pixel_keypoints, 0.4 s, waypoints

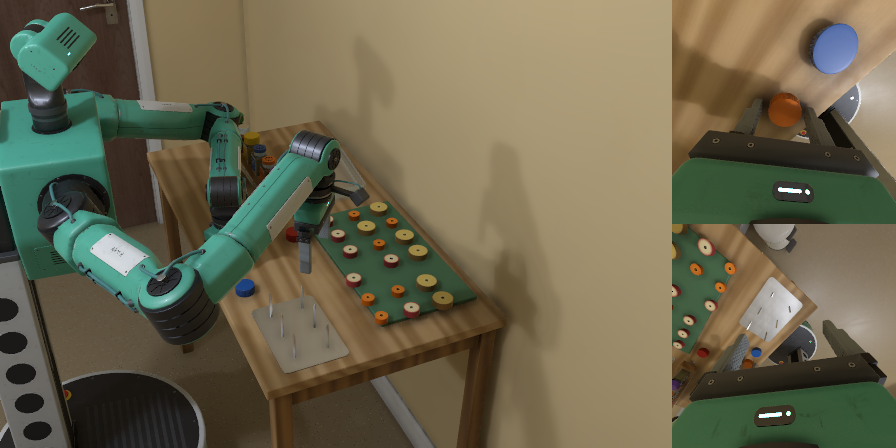R -40 48 1502, -1 83 56, -27 53 -80, 110. L -257 100 1903, -1 84 55, -60 43 -67, 63. Base. Camera 1154, 1 -83 -55

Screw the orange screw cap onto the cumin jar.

R478456500 L391498500387567505402552495 B500500500
